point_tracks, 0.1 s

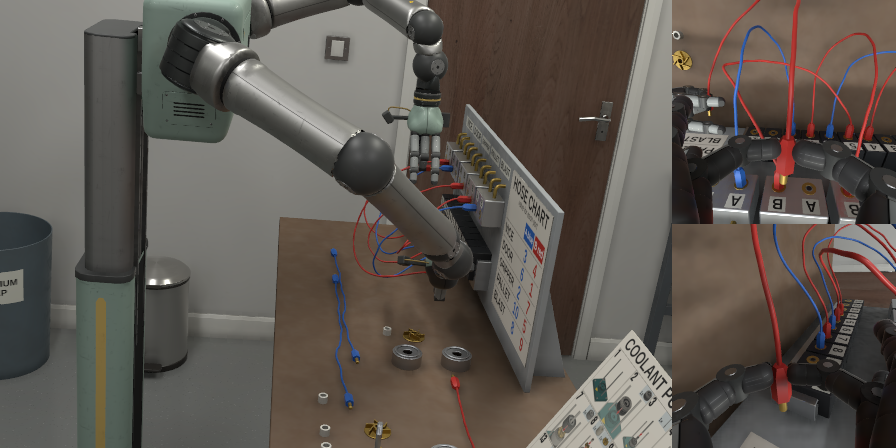R 220 104 1868, 0 16 99, 6 -99 16, 8, tips 0 -16 129, 23 78 145, 0 9 129, -23 84 143. L 189 -122 1943, -6 95 29, -1 -29 96, 7, tips 0 15 128, 23 -79 145, 0 -9 130, -23 -78 145. Base. Camera 818, 9 -94 -34
0: (444.1, 265.0, 1.749)
1: (436.8, 277.5, 1.866)
2: (437.3, 264.8, 1.870)
3: (0.000, -0.016, 0.129)
4: (0.023, 0.078, 0.145)
5: (0.000, 0.009, 0.129)
6: (-0.023, 0.084, 0.143)
10: (424.4, 115.7, 1.908)
11: (418.8, 167.4, 1.956)
12: (420.0, 170.2, 1.930)
13: (0.000, 0.015, 0.128)
14: (0.023, -0.079, 0.145)
15: (0.000, -0.009, 0.130)
16: (-0.023, -0.078, 0.145)
base: (0.000, 0.000, 0.000)

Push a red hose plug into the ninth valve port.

0: (451.4, 264.7, 1.781)
1: (444.2, 275.0, 1.898)
2: (444.5, 265.9, 1.901)
3: (0.000, 0.002, 0.118)
5: (0.000, -0.016, 0.111)
6: (-0.023, 0.089, 0.140)
10: (424.3, 115.7, 1.908)
11: (418.9, 167.8, 1.952)
12: (419.8, 169.8, 1.933)
13: (0.000, 0.001, 0.119)
15: (0.000, 0.014, 0.111)
